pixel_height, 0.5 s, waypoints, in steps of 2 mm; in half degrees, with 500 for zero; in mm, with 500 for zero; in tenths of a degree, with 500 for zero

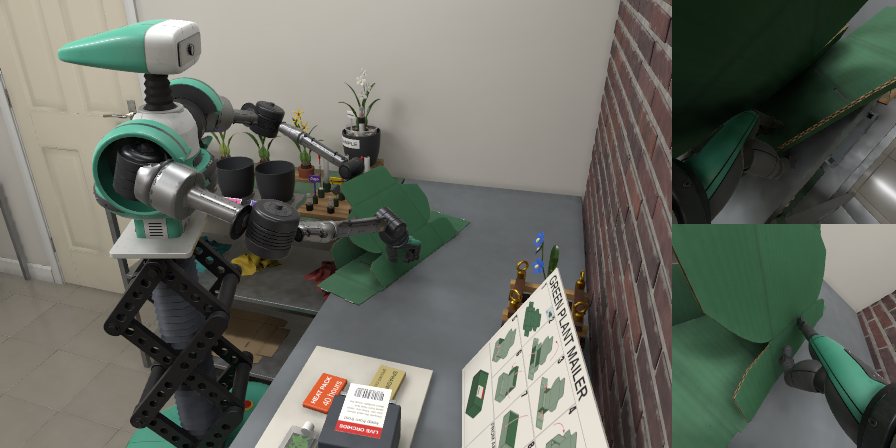R 138 777 1255, 2 100 0, 42 -1 91, 59, tips 33 78 95, 34 151 85, 4 154 102, -9 37 60, -22 37 55. L 98 785 1452, 0 100 1, -78 0 62, 59, tips 18 -36 123, 20 -104 125, 4 -116 123, -13 -107 122, -28 -104 102. Base. Camera 1650, -2 45 89, 100 4 0

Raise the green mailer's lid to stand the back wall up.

R396271433499499500494t500500500i482487516m500500500r500500500l500500500 L376240427503500505485t501494500i500497499m500509503r500501500l500499500 B500500500
